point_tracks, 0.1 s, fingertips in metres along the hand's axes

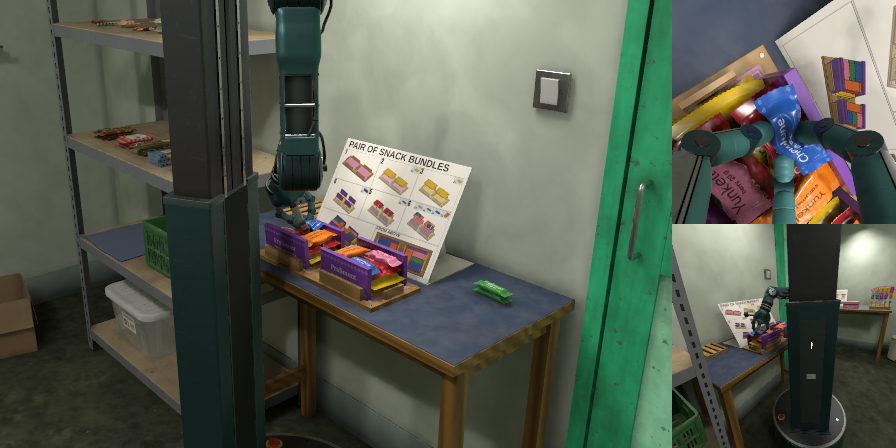R -84 -3 1869, 35 72 60, 91 -10 -41, 22, tips 0 -19 152, 17 10 152, -17 10 152. Base. Camera 730, 1 -94 -34
0: (284.2, 187.3, 1.797)
1: (295.3, 222.6, 1.878)
2: (309.8, 220.9, 1.860)
3 thumb: (0.000, -0.019, 0.152)
4 index: (0.017, 0.010, 0.152)
5 middle: (-0.017, 0.010, 0.152)
base: (0.000, 0.000, 0.000)

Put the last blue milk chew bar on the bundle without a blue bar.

0: (284.9, 186.0, 1.797)
1: (290.4, 221.5, 1.887)
2: (317.4, 218.2, 1.854)
3 thumb: (0.000, -0.041, 0.153)
4 index: (0.035, 0.021, 0.153)
5 middle: (-0.036, 0.021, 0.153)
